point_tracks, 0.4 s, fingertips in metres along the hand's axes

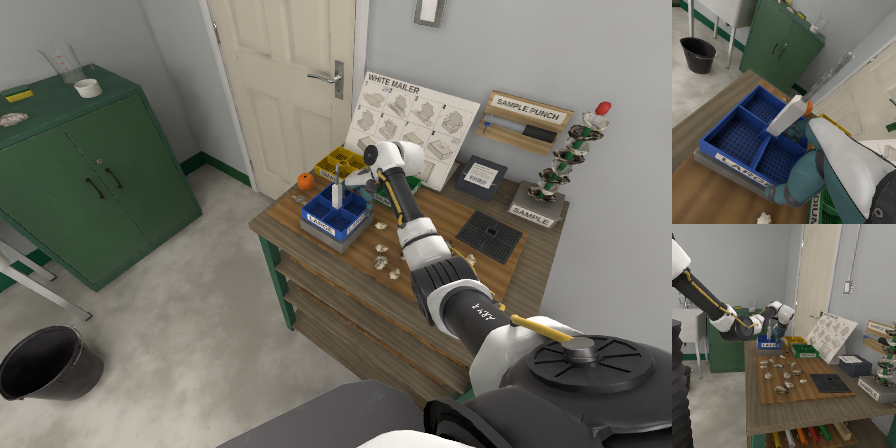R 55 -50 852, -3 69 72, -79 -45 40, 67, tips 15 7 124, 24 89 125, 6 89 125, -10 43 56, -22 42 51. Base. Head -24 49. Camera 694, 0 -65 -76
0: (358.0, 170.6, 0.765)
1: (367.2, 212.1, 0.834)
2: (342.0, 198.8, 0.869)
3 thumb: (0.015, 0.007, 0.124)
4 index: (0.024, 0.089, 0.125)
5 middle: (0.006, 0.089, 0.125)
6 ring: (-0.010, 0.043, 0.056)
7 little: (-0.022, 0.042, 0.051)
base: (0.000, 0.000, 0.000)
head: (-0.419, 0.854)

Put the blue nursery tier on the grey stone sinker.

0: (357.9, 172.8, 0.770)
1: (364.9, 212.7, 0.842)
2: (344.0, 201.7, 0.871)
3 thumb: (0.016, 0.025, 0.123)
4 index: (0.023, 0.080, 0.125)
5 middle: (0.006, 0.080, 0.124)
6 ring: (-0.010, 0.044, 0.055)
7 little: (-0.021, 0.042, 0.051)
